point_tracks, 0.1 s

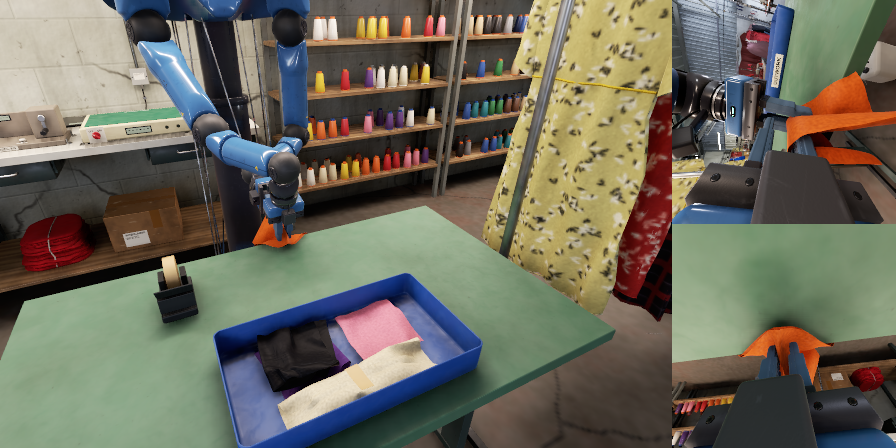R -146 27 1019, -12 71 70, -89 24 -39, 17. L -164 -26 1030, 44 61 -66, -9 76 64, 29. Base. Camera 548, -1 -87 -49
0: (282.8, 200.0, 0.935)
1: (288.3, 231.0, 1.026)
2: (275.7, 234.4, 1.012)
10: (262.7, 190.0, 1.110)
11: (276.3, 220.3, 1.046)
12: (276.0, 206.7, 1.015)
base: (0.000, 0.000, 0.000)

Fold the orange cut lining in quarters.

0: (282.7, 198.6, 0.932)
1: (288.2, 229.9, 1.023)
2: (275.6, 233.3, 1.009)
